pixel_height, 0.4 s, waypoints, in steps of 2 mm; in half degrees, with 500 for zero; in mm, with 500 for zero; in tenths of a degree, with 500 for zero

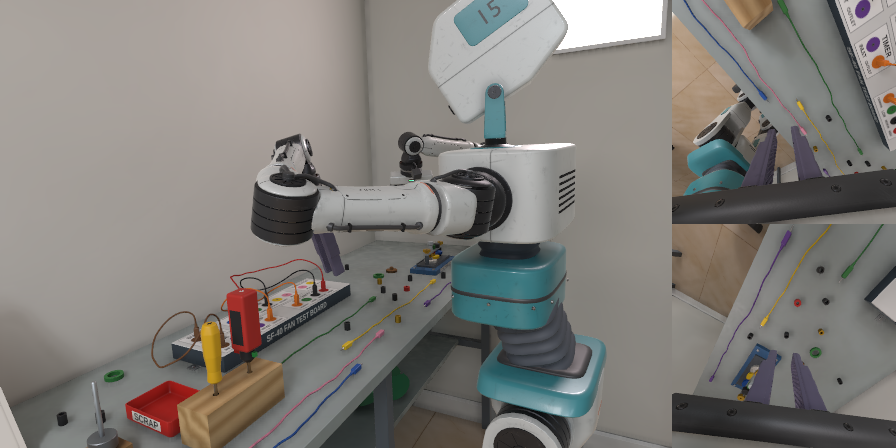R 230 254 1459, 3 96 29, -99 0 11, 24. L -21 255 949, 25 96 16, -54 0 84, 24. Base. Camera 1324, -1 17 99, 100 6 0

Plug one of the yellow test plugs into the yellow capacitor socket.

R411220535500500500500 L332266534500500500500 B500500412
